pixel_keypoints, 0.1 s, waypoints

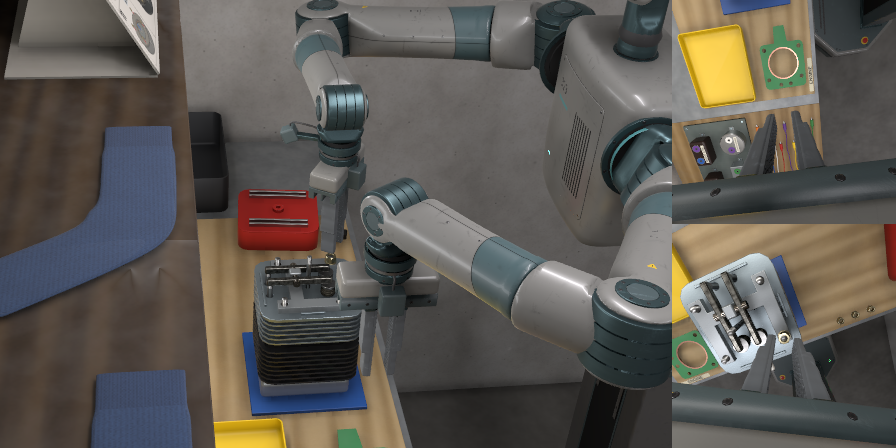R -6 27 1910, -6 81 58, 38 -52 77, 24. L 58 194 1552, -7 81 58, 99 -3 16, 22. Base. Camera 1394, 6 -81 -58

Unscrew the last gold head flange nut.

R500451507489548507499528507 L548607500555705500526708500 B500501500
